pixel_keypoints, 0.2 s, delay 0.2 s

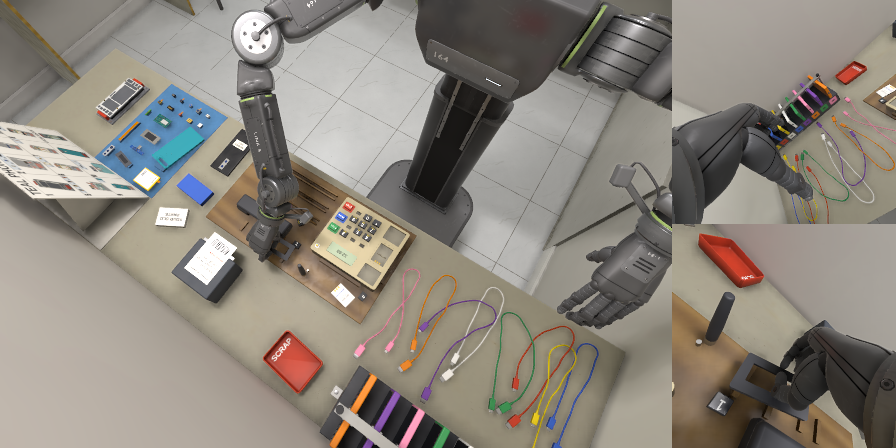R -167 68 907, 2 36 93, -57 77 -28, 1, tips 14 28 90, 16 47 92, 5 37 55, -8 34 50, -18 33 45. L 362 88 523, 3 36 93, 58 -77 27, 81, tips 13 10 103, 18 -89 104, 3 -90 105, -11 -90 102, -24 -88 86. Base. Camera 1738, -3 -36 -93

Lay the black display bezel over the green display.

R453505416462528426459535428t501505498i500495498m500500498r500501498l501501498 L804556500 B500500500
